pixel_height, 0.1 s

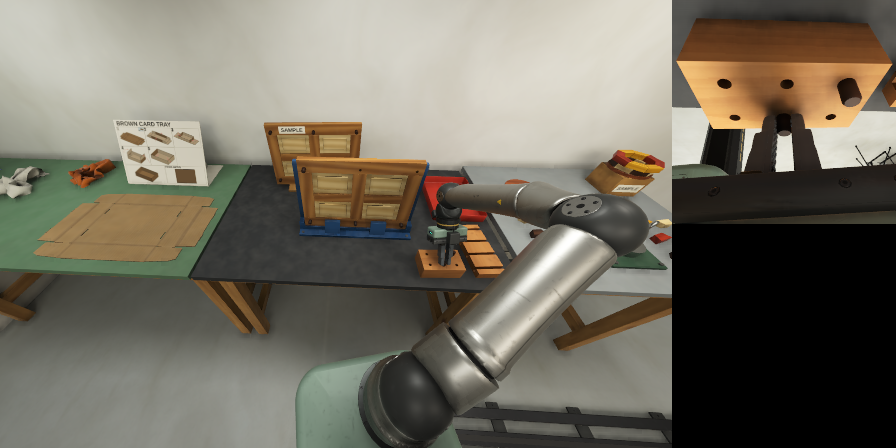R 366 636 424, 6 86 -51, 99 0 12, 13. Base. Head -9 47. Camera 705, 0 73 68, 100 0 0

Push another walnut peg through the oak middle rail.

R444259076500500500487 B500500500
